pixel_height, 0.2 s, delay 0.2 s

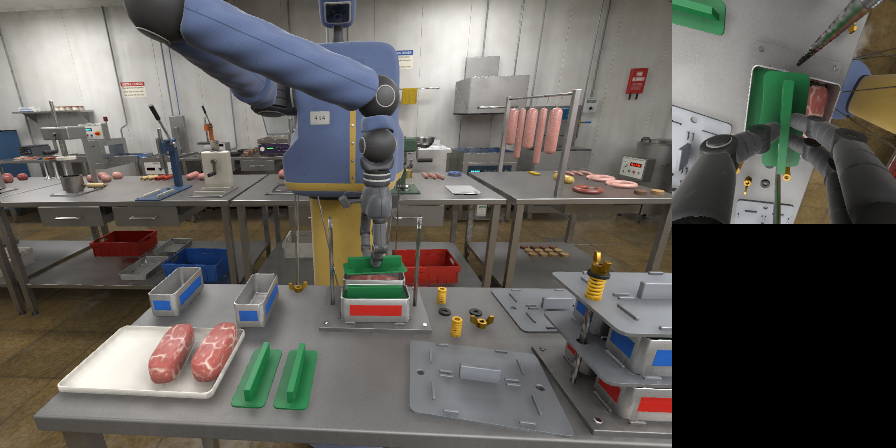R 85 331 746, -1 100 3, -9 -3 100, 7, tips 0 -15 176, 15 15 177, -15 14 177. Base. Camera 485, -1 31 95, 100 2 0

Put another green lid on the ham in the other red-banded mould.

R372258121500518500493t500513494i500490496m500490496 B500500500
